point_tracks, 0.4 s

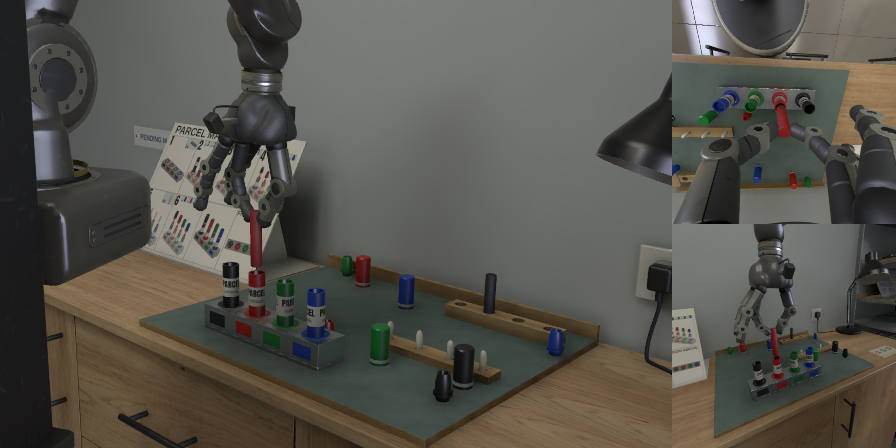R -119 -22 1230, -7 96 27, -73 -23 64, 11, tips 0 -19 175, 30 94 176, 0 16 178, -30 94 176. Base. Camera 480, 2 -97 -23
0: (258.8, 128.7, 1.197)
1: (262.5, 210.7, 1.220)
2: (248.5, 206.1, 1.240)
3: (0.000, -0.019, 0.175)
4: (0.030, 0.094, 0.176)
5: (0.000, 0.016, 0.178)
6: (-0.030, 0.094, 0.176)
base: (0.000, 0.000, 0.000)

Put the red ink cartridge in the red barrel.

0: (261.2, 143.8, 1.202)
1: (261.0, 224.3, 1.228)
2: (252.1, 221.1, 1.241)
3: (0.000, -0.001, 0.168)
5: (0.000, -0.012, 0.164)
